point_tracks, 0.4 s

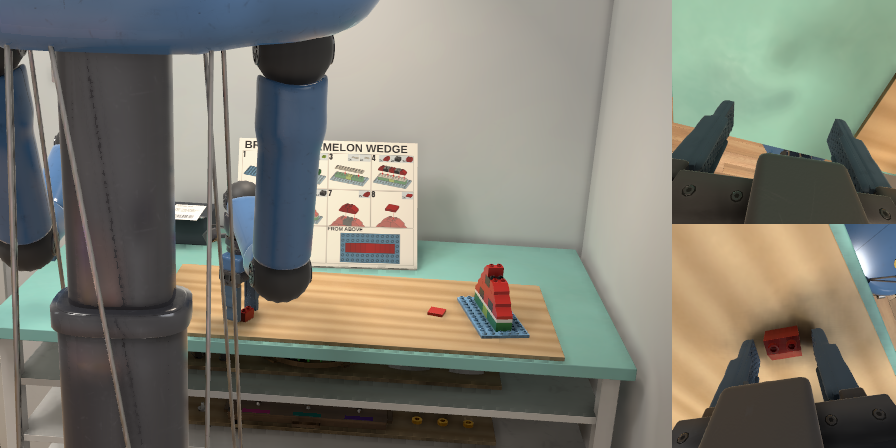R -183 167 1842, -4 95 31, -46 26 -85, 53. L -507 60 1861, -4 95 31, 100 2 5, 94. Base. Camera 767, 4 -95 -31
0: (242.2, 250.5, 1.804)
1: (251.7, 301.7, 1.873)
2: (231.3, 314.3, 1.811)
10: (76.9, 195.0, 1.824)
11: (108.8, 253.6, 1.864)
12: (50.6, 252.4, 1.858)
base: (0.000, 0.000, 0.000)

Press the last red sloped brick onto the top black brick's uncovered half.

0: (242.3, 250.6, 1.804)
1: (246.5, 305.0, 1.857)
2: (236.9, 311.0, 1.827)
10: (77.0, 195.0, 1.824)
11: (108.8, 253.6, 1.864)
12: (50.7, 252.4, 1.858)
